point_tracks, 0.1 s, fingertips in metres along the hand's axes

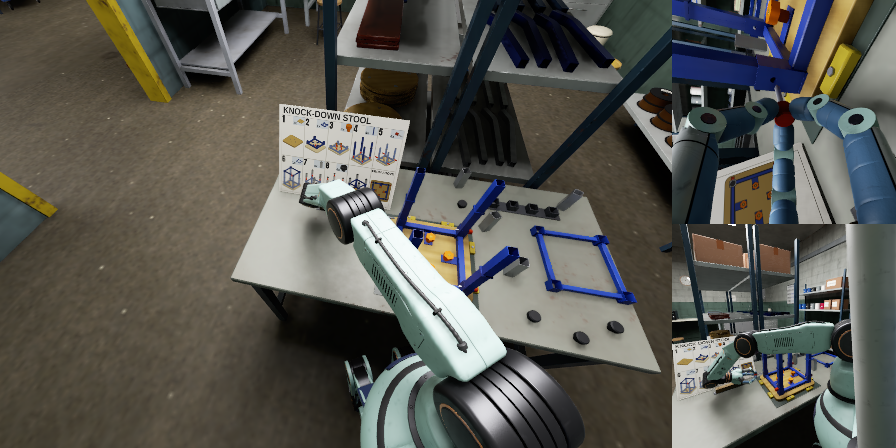R 156 -31 885, 96 26 14, -21 26 94, 11, tips 0 -13 146, 12 7 146, -12 6 146. Base. Camera 783, 0 -55 -84
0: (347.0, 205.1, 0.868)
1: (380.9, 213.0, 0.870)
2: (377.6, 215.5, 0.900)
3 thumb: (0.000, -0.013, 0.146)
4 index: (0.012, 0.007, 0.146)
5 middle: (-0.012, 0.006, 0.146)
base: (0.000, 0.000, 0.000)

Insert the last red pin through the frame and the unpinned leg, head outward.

0: (347.1, 205.8, 0.870)
1: (380.5, 213.7, 0.875)
2: (378.5, 215.4, 0.894)
3 thumb: (0.000, 0.001, 0.138)
4 index: (-0.008, -0.004, 0.133)
5 middle: (0.008, -0.005, 0.133)
